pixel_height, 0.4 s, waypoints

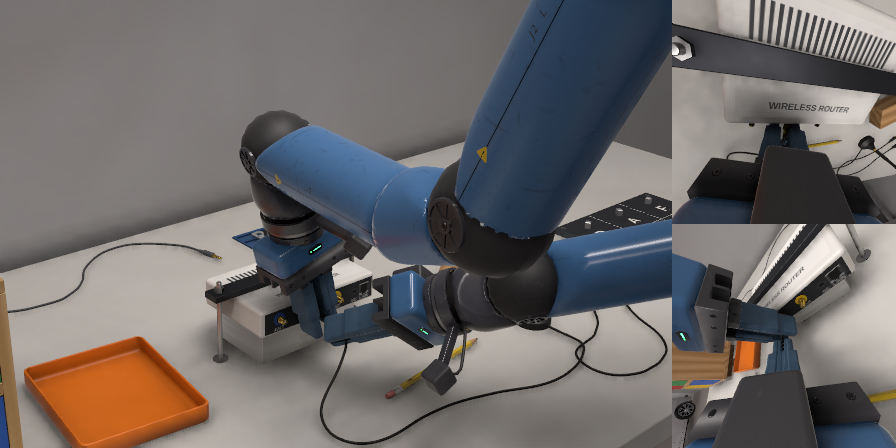R 17 550 987, -82 45 35, 57 64 51, 3. L -6 552 1015, 20 97 17, 73 -26 63, 14. Camera 611, 1 39 92, 100 -3 0

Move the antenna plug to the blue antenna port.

R338330060500501500498 L316308072501500499499
